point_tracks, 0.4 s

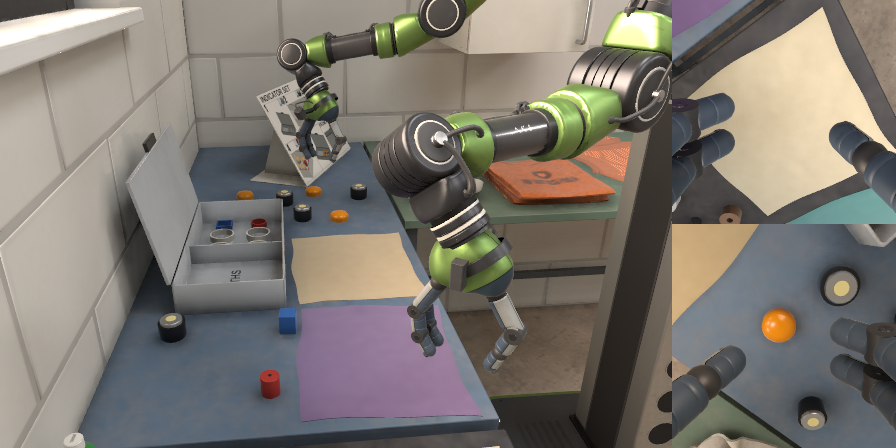R -34 -169 1376, 1 91 41, -83 -22 52, 48, tips 0 -31 144, 12 34 146, -12 34 146. L 148 147 661, 1 91 41, 84 21 -50, 54, tips 0 35 145, 12 -36 146, -12 -36 146. Base. Camera 594, -1 -91 -41
0: (319.9, 103.9, 1.327)
1: (332.6, 155.5, 1.359)
2: (309.8, 151.2, 1.394)
3: (0.000, -0.031, 0.144)
4: (0.012, 0.034, 0.146)
5: (-0.012, 0.034, 0.146)
10: (470.2, 257.5, 0.611)
11: (492.7, 359.5, 0.642)
12: (432.1, 338.7, 0.679)
13: (0.000, 0.035, 0.145)
14: (0.012, -0.036, 0.146)
15: (-0.012, -0.036, 0.146)
base: (0.000, 0.000, 0.000)

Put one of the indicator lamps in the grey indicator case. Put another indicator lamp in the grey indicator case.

0: (321.2, 103.7, 1.333)
1: (333.6, 157.0, 1.350)
2: (311.7, 148.9, 1.414)
3: (0.000, -0.043, 0.145)
4: (0.012, 0.042, 0.147)
5: (-0.012, 0.042, 0.147)
10: (441.3, 242.0, 0.646)
11: (464.5, 346.3, 0.664)
12: (408.7, 314.9, 0.726)
13: (0.000, 0.043, 0.145)
14: (0.012, -0.043, 0.146)
15: (-0.012, -0.043, 0.146)
